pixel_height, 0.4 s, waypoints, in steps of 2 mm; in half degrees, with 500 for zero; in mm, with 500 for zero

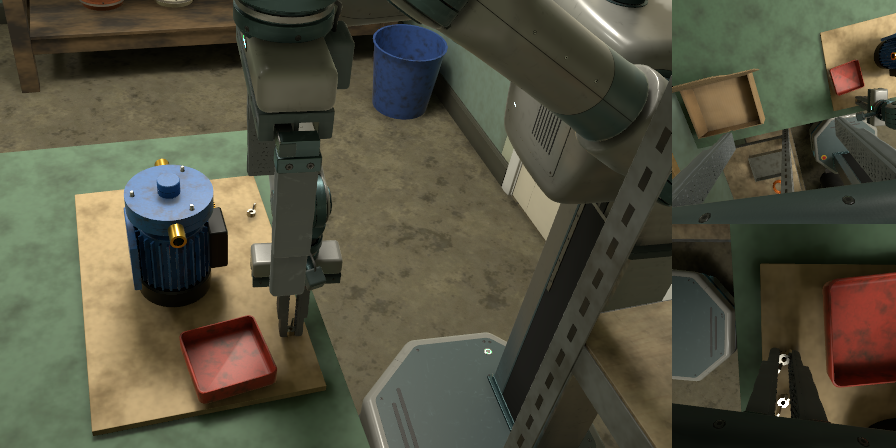R 15 913 772, 0 100 0, -99 0 -16, 13. L -12 387 439, 0 100 0, -20 0 98, 128. Camera 1761, 6 66 74, 100 -9 0

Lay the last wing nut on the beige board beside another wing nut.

R289326423500500500527 L272214687500500500500
